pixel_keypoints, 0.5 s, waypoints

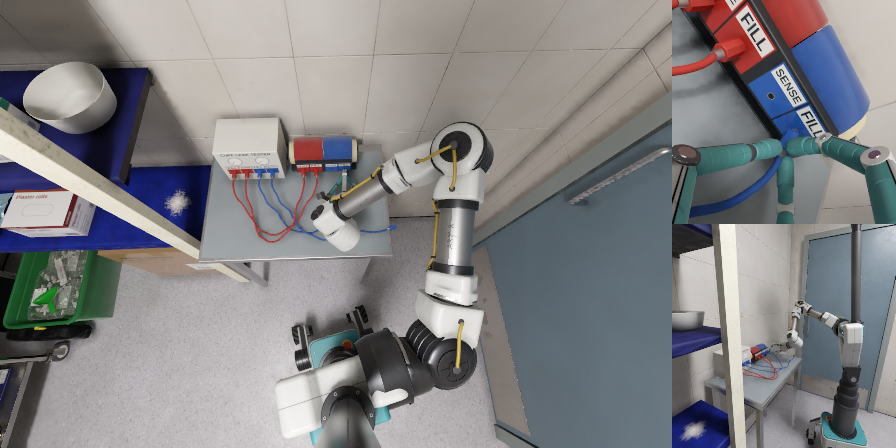R 29 -163 1003, 3 -66 75, 88 -34 -34, 5, tips 0 -9 199, 8 4 199, -8 6 199. Base. Camera 944, 0 -36 -93

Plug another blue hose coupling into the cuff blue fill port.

R507455503503428505512422501t500513495i483491492m516489492 B500500500
